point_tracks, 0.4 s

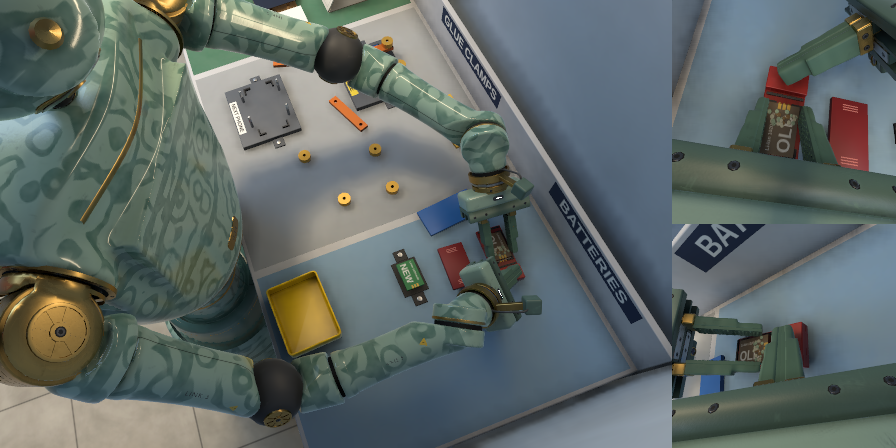R 316 86 891, 64 -31 70, 43 90 1, 0. L 303 45 915, 25 91 32, -96 28 -4, 33. Base. Camera 1753, -8 -40 -91
0: (482.8, 299.4, 0.807)
1: (509.9, 266.1, 0.891)
2: (514.6, 276.2, 0.891)
10: (490.1, 186.2, 0.876)
11: (486.4, 251.6, 0.914)
12: (513.8, 243.4, 0.916)
base: (0.000, 0.000, 0.000)

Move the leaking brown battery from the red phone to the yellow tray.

0: (482.5, 299.8, 0.812)
1: (508.8, 267.0, 0.897)
2: (513.5, 277.0, 0.897)
10: (492.1, 177.4, 0.857)
11: (489.1, 243.5, 0.897)
12: (513.8, 236.2, 0.899)
